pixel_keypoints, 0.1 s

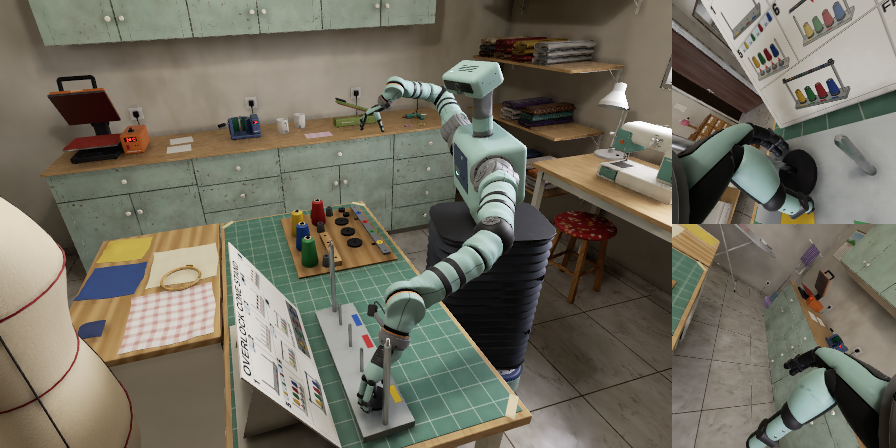R 160 -421 1720, 4 87 49, -89 -18 41, 81, tips 13 -10 103, 18 89 104, 3 90 105. L 82 354 813, 5 88 48, 58 -42 70, 62, tips 12 -2 104, 20 -76 105, 5 -77 105. Base. Camera 1607, -4 -88 -48

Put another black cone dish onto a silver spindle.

R535316500545358500524356500 L539664487548706492527750485t500502500i500498500m500498500 B500500500
